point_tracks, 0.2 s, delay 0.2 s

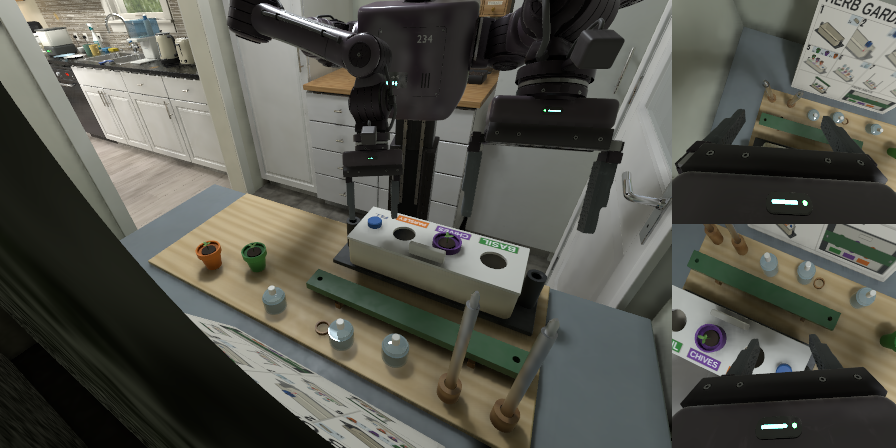R 73 -22 651, 4 98 20, -100 3 7, 71. L 212 -12 369, -10 98 20, -94 -15 30, 110. Base. Camera 549, -6 -80 -60
0: (370.8, 149.8, 0.627)
1: (395.3, 211.0, 0.647)
2: (349.1, 212.5, 0.654)
10: (547.5, 100.2, 0.345)
11: (462.4, 204.4, 0.388)
12: (591.7, 221.1, 0.349)
base: (0.000, 0.000, 0.000)

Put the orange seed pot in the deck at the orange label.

0: (323.1, 145.1, 0.632)
1: (345.0, 207.6, 0.651)
2: (300.6, 205.4, 0.667)
10: (547.3, 99.8, 0.345)
11: (462.3, 204.1, 0.388)
12: (591.6, 220.6, 0.349)
